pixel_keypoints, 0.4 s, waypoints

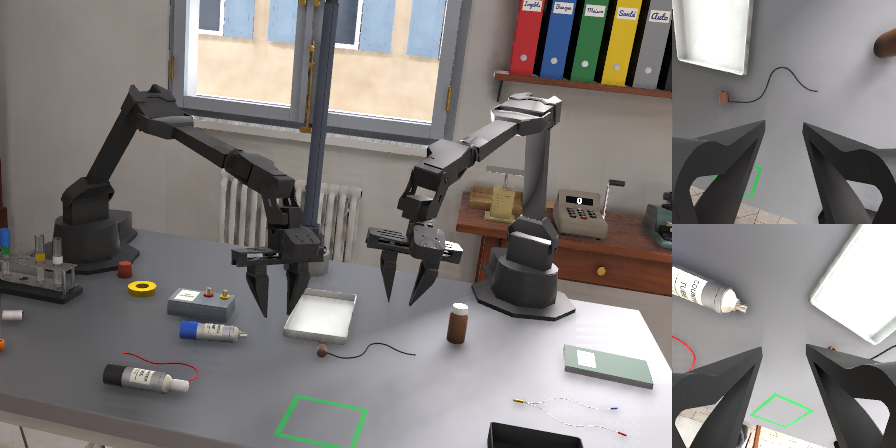R -96 141 1115, -1 100 9, 88 -3 47, 40. L 105 119 1098, -20 95 25, 98 19 8, 34. Camera 527, 9 -96 -28

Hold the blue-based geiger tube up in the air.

R398497486381610486408598507 L536507499538616499503605499
